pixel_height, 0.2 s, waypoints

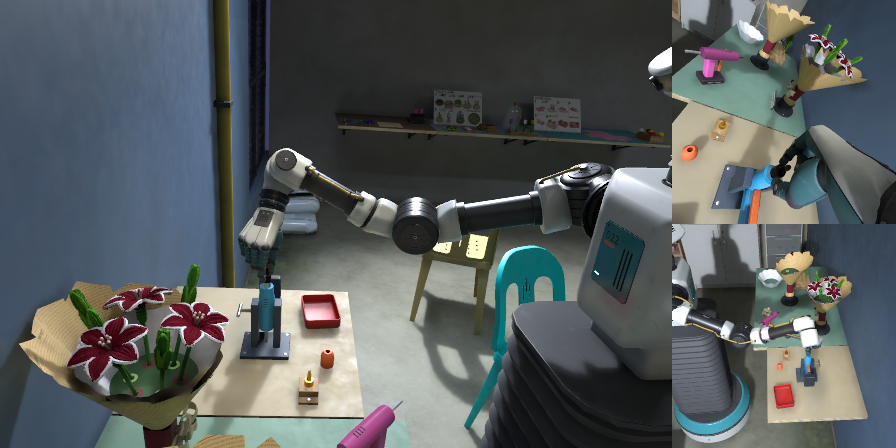R -116 499 870, 0 100 0, -30 0 -95, 10, tips 15 30 124, 15 65 126, 7 44 67, -10 40 59, -22 40 54. Base. Camera 697, 3 39 92, 100 -7 0

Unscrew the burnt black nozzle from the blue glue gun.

R265272198500500500502t500499500i500501499m499500503r500500503l500500502 B500500500
